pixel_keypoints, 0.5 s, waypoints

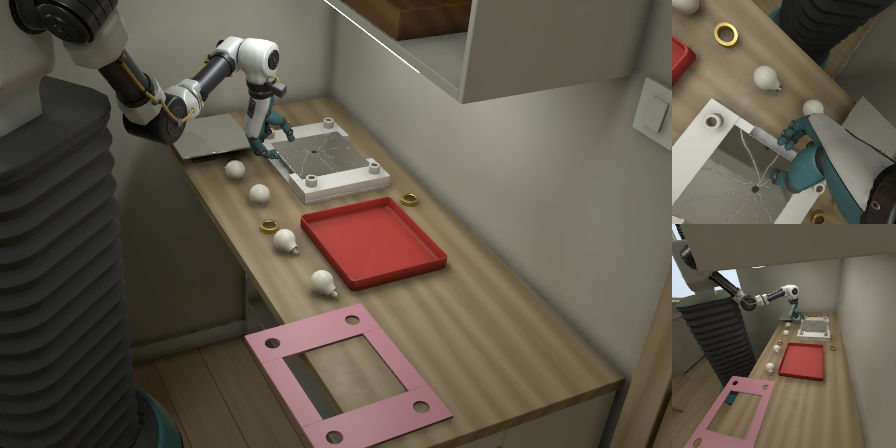R -125 -181 1990, 55 49 68, -71 70 6, 36, tips 15 22 125, 24 72 125, 6 72 125, -10 40 66, -21 39 59. Base. Camera 1033, 6 -83 -55

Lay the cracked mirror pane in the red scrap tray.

R419352511457385511440410511t500500500i500501500m500500501r500500500l500500499 B500500500
